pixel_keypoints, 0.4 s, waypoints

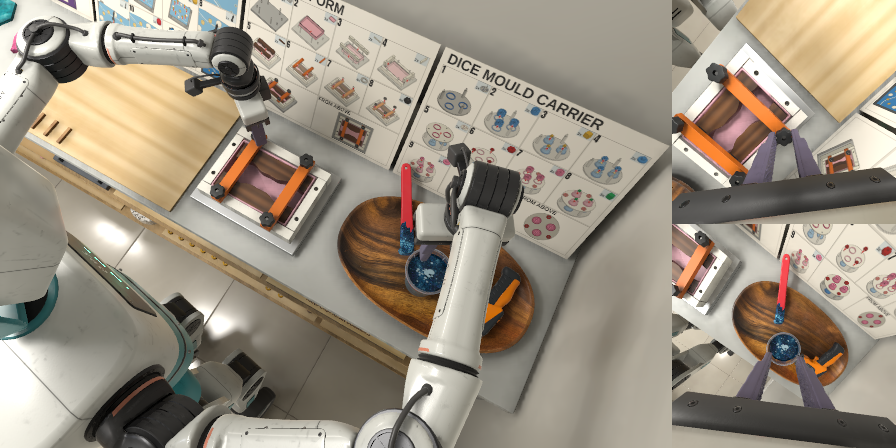R 177 49 779, 0 33 94, 100 1 -1, 45. L -170 -198 1000, 0 33 94, -39 -87 30, 28. Base. Camera 962, 0 -33 -94

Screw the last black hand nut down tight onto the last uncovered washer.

R621507499 L411315500417347501426380499
